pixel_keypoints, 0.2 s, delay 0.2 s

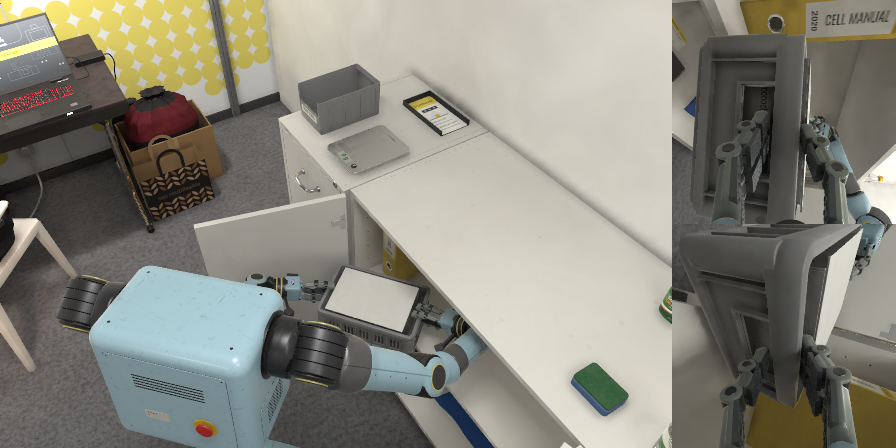R 249 271 1702, -66 -8 75, -49 -71 -51, 30. L -16 204 1783, 99 5 15, 15 -65 -74, 30. Camera 1987, -4 -71 -71

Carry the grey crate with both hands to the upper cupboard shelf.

R615649502584640498581634507 L456597503494596509494600496
